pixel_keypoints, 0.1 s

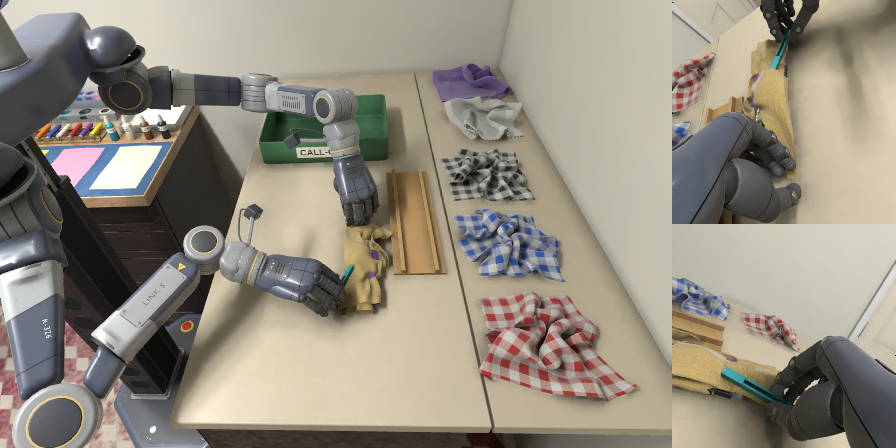R -5 126 753, 63 54 56, 73 -17 -66, 4, tips 17 38 124, 23 57 126, 3 56 126, -12 49 120, -28 51 109. L 29 -17 912, 5 66 75, -31 -71 64, 13, tips 15 -33 124, 21 -60 125, 4 -62 126, -12 -62 122, -27 -64 109. Base. Camera 641, -7 -72 -70

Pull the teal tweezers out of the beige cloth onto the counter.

R450557494491607492499605497t502528487i497483493m501490495r500498500l500500500 L511429504510479506516498502t500500500i500496501m500501500l500500500 B500500500
